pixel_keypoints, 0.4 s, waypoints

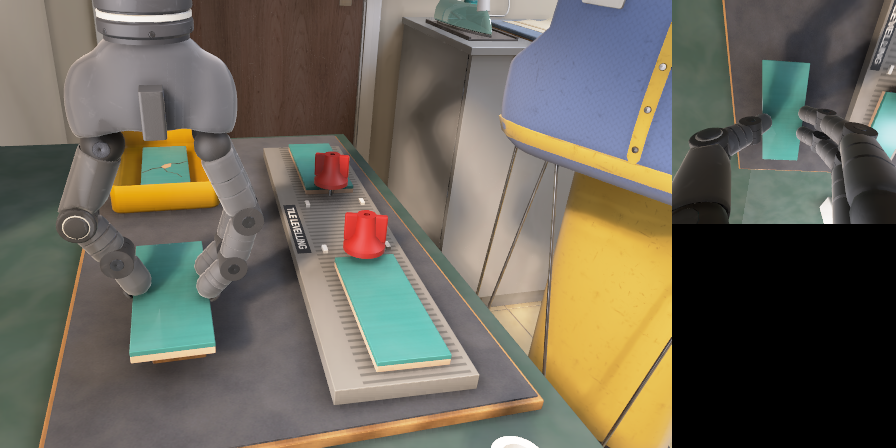R -130 34 462, -4 89 46, 96 -9 25, 33, tips 0 -28 177, 15 28 179, -15 28 179. Camera 318, 5 -89 -46

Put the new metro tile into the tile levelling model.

R367264574350482570397477560t500529487i500475491m500475491
